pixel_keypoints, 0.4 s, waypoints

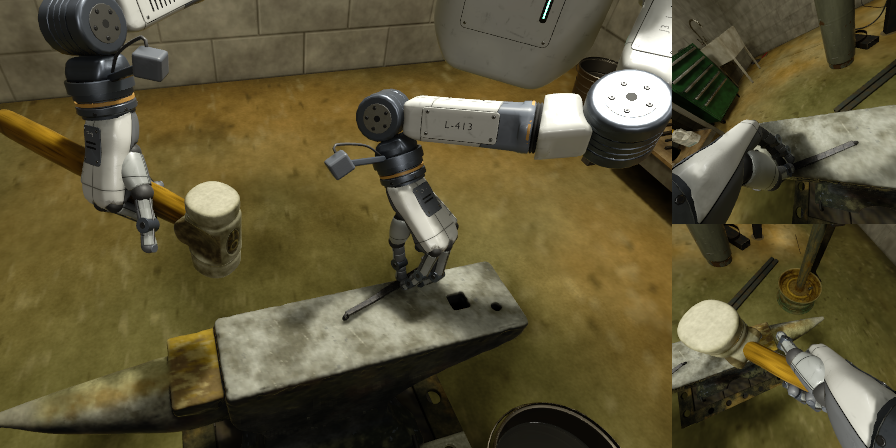R -199 -12 589, 42 46 78, -45 85 -26, 0, tips 64 97 78, 21 33 77, 5 30 64, -11 29 57, -27 33 62. L 97 72 671, -15 76 63, -73 -52 44, 0, tips 16 -41 124, 23 -53 125, 6 -54 124, -10 -41 62, -21 -40 55. Camera 539, 6 -70 -71

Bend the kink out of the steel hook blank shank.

R254393496340470493331490493t500499501i500498489m500503493r500503495l500501497 L596477492566572493578584493t501491497i499502499m500503499r500500499l500500499
